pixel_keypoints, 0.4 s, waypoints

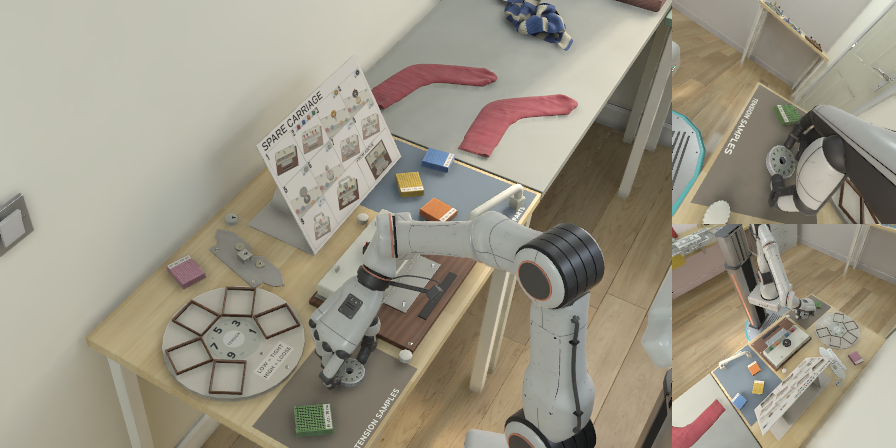R 24 285 1688, -3 72 69, -67 49 -55, 32, tips 22 29 163, 22 103 164, 9 61 98, -14 57 88, -30 57 79. Base. Camera 1391, 1 -72 -70

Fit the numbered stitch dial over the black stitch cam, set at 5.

R520636490519685490507701495t500510497i501490496m500500494r500501494l500502495 B500500500
